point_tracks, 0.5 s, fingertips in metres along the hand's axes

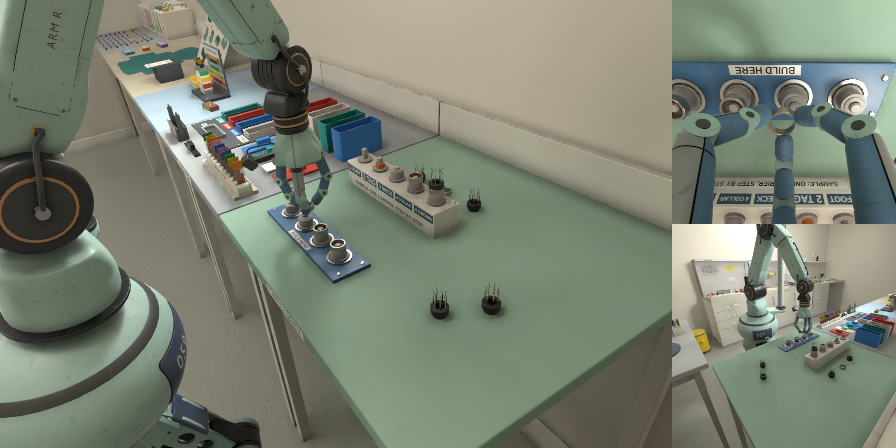R -57 -41 868, 12 83 54, 0 -55 84, 23, tips 0 -21 145, 16 9 145, -16 10 145. Base. Camera 497, -11 -83 -54
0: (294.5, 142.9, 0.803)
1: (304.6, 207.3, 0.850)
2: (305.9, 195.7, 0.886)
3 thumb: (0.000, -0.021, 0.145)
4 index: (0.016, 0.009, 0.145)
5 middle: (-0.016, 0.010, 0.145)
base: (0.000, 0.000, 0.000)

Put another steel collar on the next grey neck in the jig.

0: (291.0, 142.2, 0.810)
1: (301.1, 204.1, 0.863)
2: (302.0, 196.4, 0.888)
3 thumb: (0.000, -0.018, 0.144)
4 index: (0.012, 0.007, 0.143)
5 middle: (-0.013, 0.008, 0.143)
